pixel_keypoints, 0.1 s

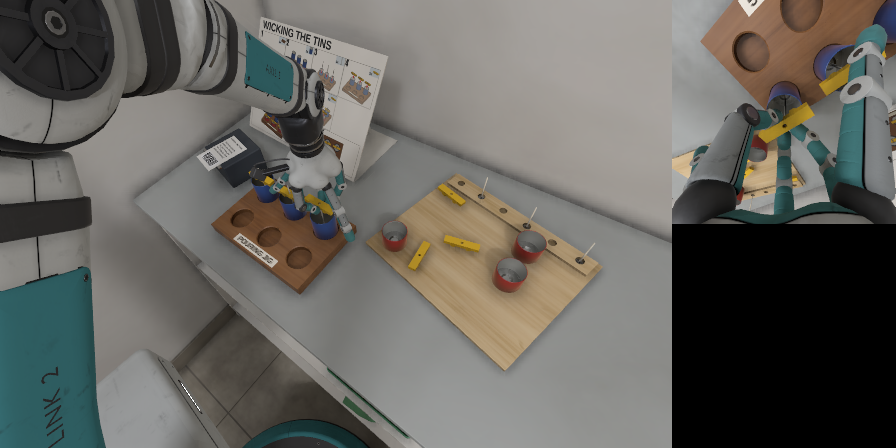R -30 -43 729, 12 59 80, 64 -66 40, 16, tips 0 -16 147, 105 -34 136, 10 12 147, -9 13 146, -105 -34 136. Base. Camera 672, -12 -59 -80

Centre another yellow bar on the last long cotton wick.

R476413522483479523489470515t500503499i503499497m499497499r501497499l500500500 B500500500
